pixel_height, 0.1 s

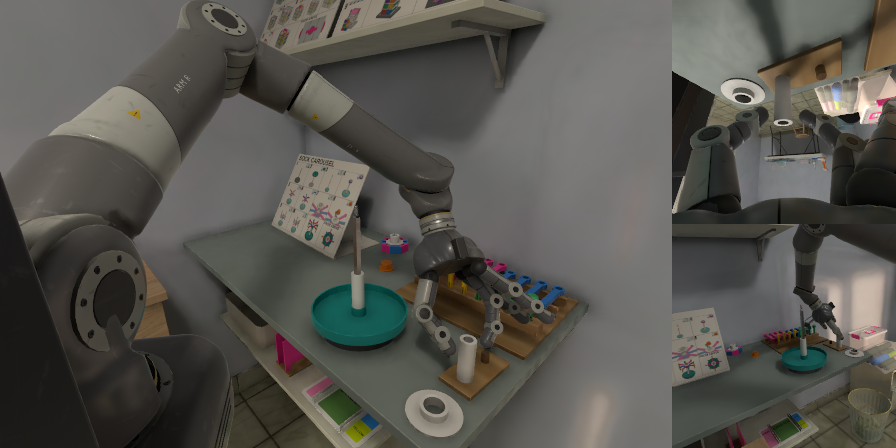R 195 363 464, 14 82 -55, 98 -5 18, 42, tips 0 -33 176, 30 124 157, 0 31 178, -30 124 157. Base. Camera 444, -1 33 94, 100 4 0

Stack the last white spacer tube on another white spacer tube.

R466337081500500500495t500504500i500499500m500497500r500500500 B500500500
